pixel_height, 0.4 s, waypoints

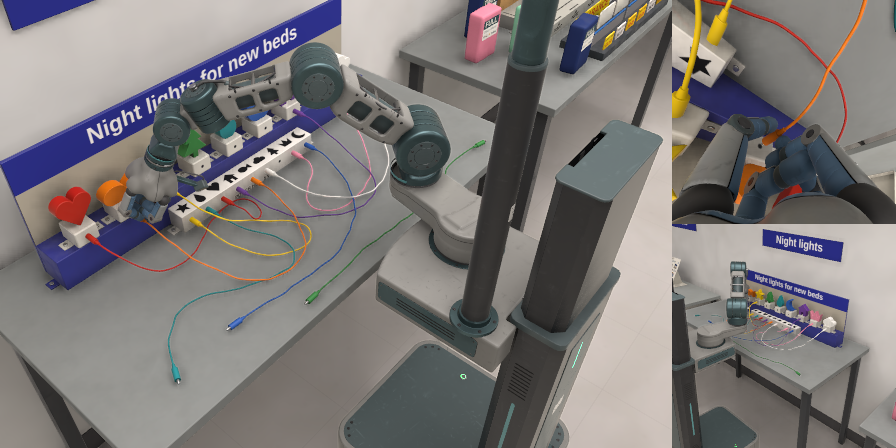R -426 943 1058, -43 90 -4, -59 -31 -74, 4, tips 0 -25 161, -16 0 127, 0 -2 144, 22 0 96. Base. Camera 1056, 0 67 74, 100 0 0

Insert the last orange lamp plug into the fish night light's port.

R134216114500501499496t500502499i499500500m500491493r501500502 B500500500
